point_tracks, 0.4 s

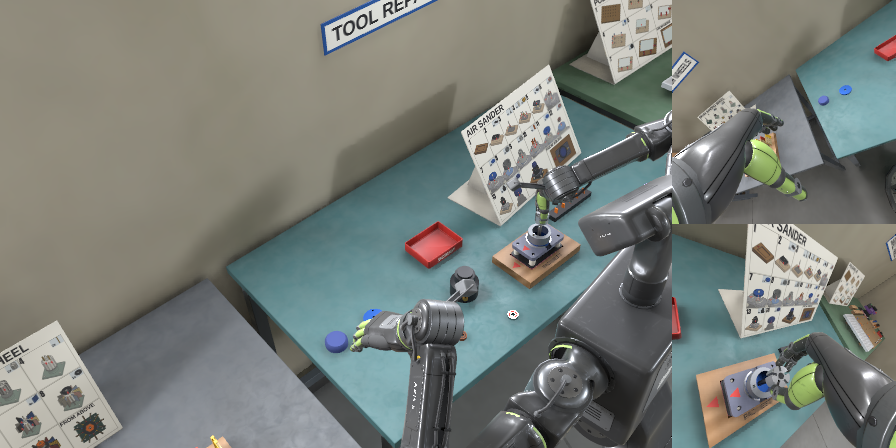R 526 -27 1756, 10 71 70, 17 -70 69, 27, tips 16 23 124, 24 66 126, 7 66 125, -10 43 56, -22 42 51. L 103 232 1218, 10 72 69, 72 43 -55, 96, tips 15 12 123, 21 -106 124, 4 -106 125, -13 -107 122, -28 -104 102. Base. Camera 2266, -10 -72 -69
0: (547.3, 176.6, 1.672)
1: (542.0, 218.7, 1.740)
2: (541.4, 205.9, 1.772)
3: (0.016, 0.023, 0.124)
4: (0.024, 0.066, 0.126)
5: (0.007, 0.066, 0.125)
6: (-0.010, 0.043, 0.056)
7: (-0.022, 0.042, 0.051)
10: (390.7, 311.9, 1.135)
11: (419.4, 372.6, 1.186)
12: (369.0, 337.5, 1.249)
13: (0.015, 0.012, 0.123)
14: (0.021, -0.106, 0.124)
15: (0.004, -0.106, 0.125)
16: (-0.013, -0.107, 0.122)
17: (-0.028, -0.104, 0.102)
base: (0.000, 0.000, 0.000)

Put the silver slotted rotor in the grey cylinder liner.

0: (547.0, 178.8, 1.677)
1: (541.6, 218.7, 1.750)
2: (541.2, 210.0, 1.772)
3: (0.016, 0.037, 0.121)
4: (0.023, 0.058, 0.124)
5: (0.006, 0.060, 0.123)
6: (-0.011, 0.043, 0.055)
10: (390.7, 311.7, 1.135)
11: (419.4, 372.4, 1.186)
12: (369.0, 337.3, 1.250)
